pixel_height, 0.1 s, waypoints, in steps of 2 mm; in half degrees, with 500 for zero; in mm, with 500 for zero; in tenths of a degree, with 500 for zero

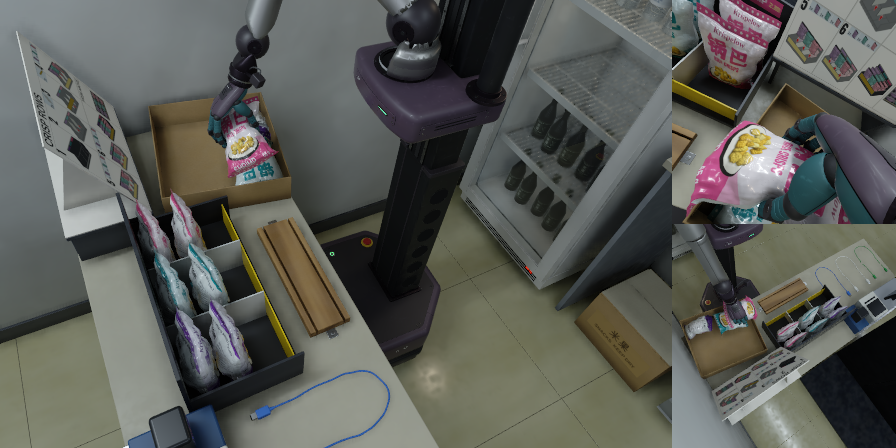R -175 881 986, 28 96 -6, -89 24 -38, 72, tips 15 -1 124, 20 87 126, 4 86 126, -12 82 122, -28 83 109. Base. Camera 1896, 6 77 63, 100 -8 0

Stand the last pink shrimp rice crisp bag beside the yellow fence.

R249142510517484521484t499504501i500497500m500499500r500499500l500500500 B500500500
